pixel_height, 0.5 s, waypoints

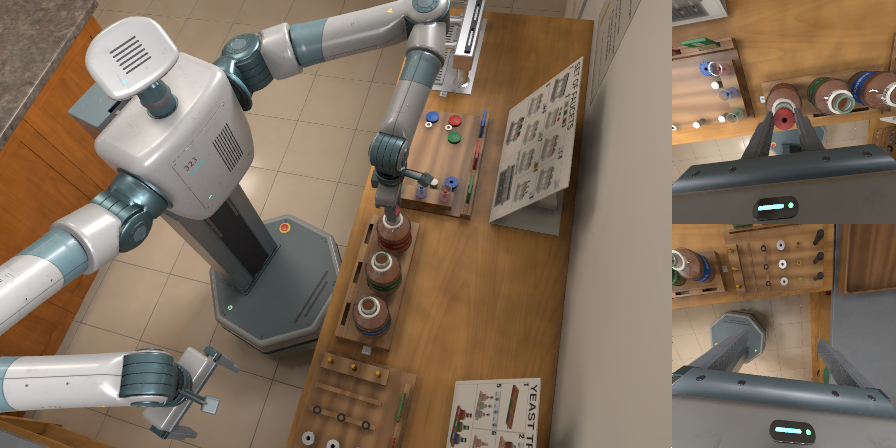R -384 962 123, 0 100 0, -52 0 -85, 128. L -12 1127 600, 0 100 0, -28 0 -96, 38. Base. Camera 1345, -13 89 45, 99 14 0

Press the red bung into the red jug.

R210398383500500500500 L393211205500500500490 B500500500
